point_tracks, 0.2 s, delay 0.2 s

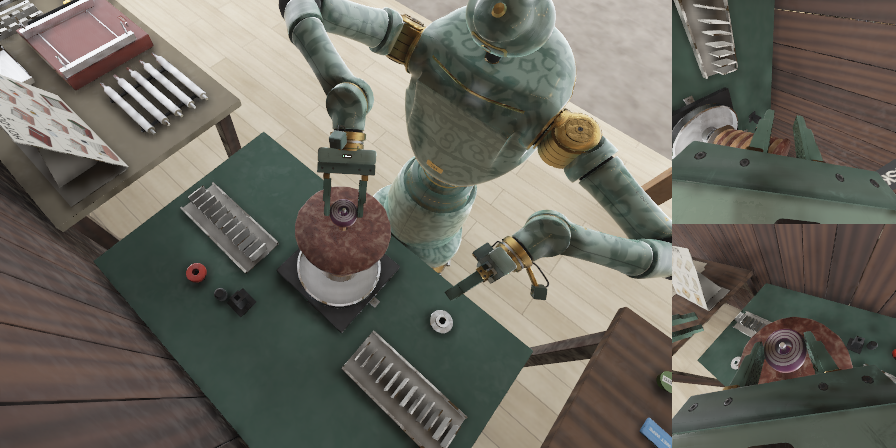R 15 -27 714, -5 98 17, -100 -5 0, 55. L 233 138 708, -80 58 16, -33 -20 -92, 28. Base. Camera 1018, 3 -43 -90
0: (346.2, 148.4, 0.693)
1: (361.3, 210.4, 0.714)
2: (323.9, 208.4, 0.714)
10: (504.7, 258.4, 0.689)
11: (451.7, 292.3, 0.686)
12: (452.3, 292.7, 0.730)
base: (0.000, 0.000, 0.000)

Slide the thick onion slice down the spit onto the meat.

0: (346.1, 149.7, 0.697)
1: (359.8, 211.2, 0.718)
2: (325.2, 209.3, 0.718)
10: (504.8, 258.2, 0.689)
11: (451.8, 292.1, 0.686)
12: (452.4, 292.5, 0.730)
